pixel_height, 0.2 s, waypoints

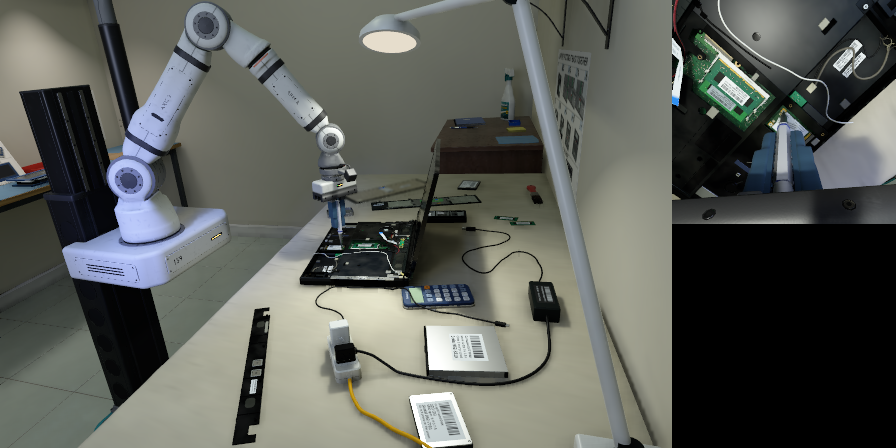R -32 412 1115, 0 100 -1, -82 0 -58, 11. Base. Camera 505, -3 35 94, 100 9 0

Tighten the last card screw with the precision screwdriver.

R339223087501561499489 B500500500
